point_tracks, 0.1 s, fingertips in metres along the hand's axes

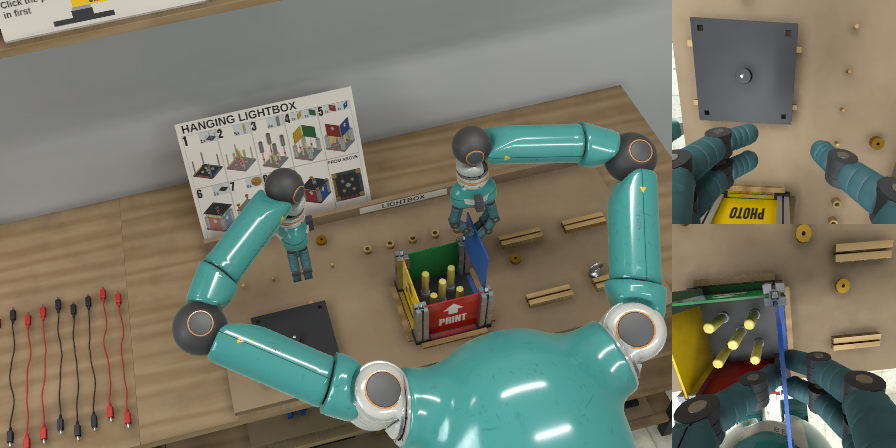R 282 13 1666, 15 66 73, 97 -24 2, 0, tips 0 -8 145, 12 6 146, -12 7 146. L -77 80 1678, 8 63 77, -23 -74 63, 40, tips 0 29 146, 12 -28 146, -12 -28 147. Base. Camera 1549, -8 -63 -77
0: (471.9, 188.5, 1.578)
1: (468.5, 230.6, 1.666)
2: (478.0, 228.3, 1.667)
3 thumb: (0.000, -0.008, 0.145)
4 index: (0.012, 0.006, 0.146)
5 middle: (-0.012, 0.007, 0.146)
10: (290.8, 225.3, 1.585)
11: (294.8, 250.8, 1.697)
12: (300.7, 273.3, 1.659)
13 thumb: (0.000, 0.029, 0.146)
14 index: (0.012, -0.028, 0.146)
15 middle: (-0.012, -0.028, 0.147)
base: (0.000, 0.000, 0.000)

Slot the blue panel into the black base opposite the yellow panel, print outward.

0: (471.9, 192.3, 1.585)
1: (468.6, 234.0, 1.673)
2: (478.0, 231.6, 1.674)
3 thumb: (0.000, 0.006, 0.138)
4 index: (0.012, -0.004, 0.142)
5 middle: (-0.012, -0.002, 0.142)
10: (290.8, 225.3, 1.585)
11: (294.7, 250.7, 1.697)
12: (300.7, 273.4, 1.659)
